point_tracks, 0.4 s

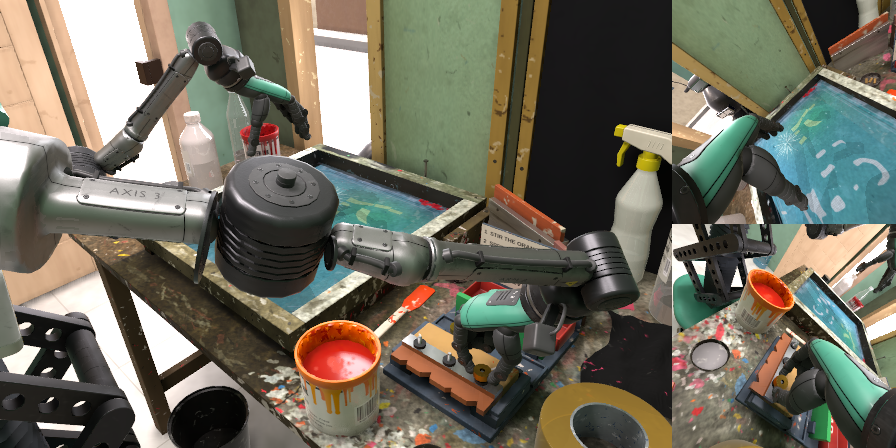R 187 188 677, 6 85 52, -76 -30 57, 8, tips 15 30 124, 15 61 125, 7 44 63, -10 43 56, -22 42 51. L -107 -155 988, 7 86 51, -81 35 -48, 96, tips 15 12 123, 21 -106 124, 4 -106 125, -13 -107 122, -28 -104 102. Base. Camera 597, -7 -86 -51
0: (489.1, 296.6, 0.614)
1: (490.3, 374.0, 0.669)
2: (470.5, 364.2, 0.685)
3: (0.015, 0.030, 0.124)
4: (0.015, 0.061, 0.125)
5: (0.007, 0.044, 0.063)
6: (-0.010, 0.043, 0.056)
7: (-0.022, 0.042, 0.051)
10: (269.8, 76.6, 0.927)
11: (250.8, 149.1, 0.960)
12: (304.0, 132.3, 1.016)
13: (0.015, 0.012, 0.123)
14: (0.021, -0.106, 0.124)
15: (0.004, -0.106, 0.125)
16: (-0.013, -0.107, 0.122)
17: (-0.028, -0.104, 0.102)
base: (0.000, 0.000, 0.000)

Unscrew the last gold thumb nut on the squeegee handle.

0: (490.9, 295.9, 0.617)
1: (492.4, 375.0, 0.669)
2: (472.5, 361.7, 0.690)
3: (0.015, 0.028, 0.124)
4: (0.015, 0.064, 0.125)
5: (0.007, 0.045, 0.063)
6: (-0.011, 0.042, 0.056)
10: (269.8, 76.7, 0.927)
11: (250.8, 149.2, 0.960)
12: (304.0, 132.5, 1.016)
